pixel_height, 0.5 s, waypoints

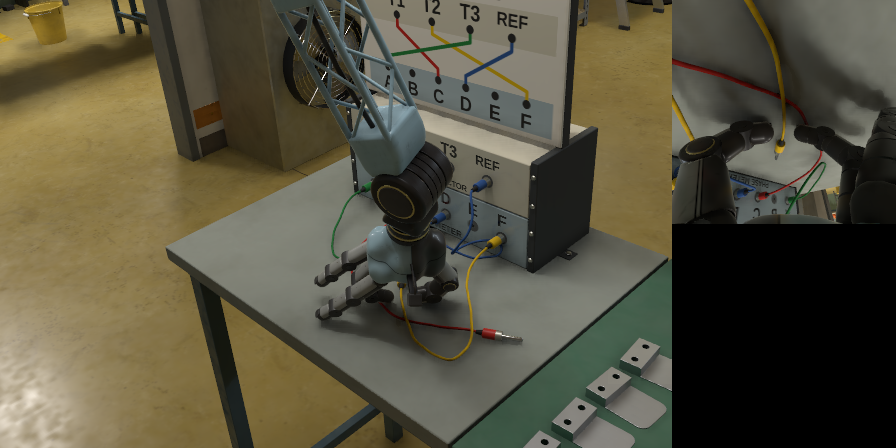R 31 725 947, -7 94 35, -100 -7 -1, 24, tips 0 -25 158, 30 123 159, 0 23 160, -30 124 157. Camera 735, -5 52 85, 99 10 0

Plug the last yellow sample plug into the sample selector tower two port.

R400286030501501500499t500500500i500503497m500500500r500500500
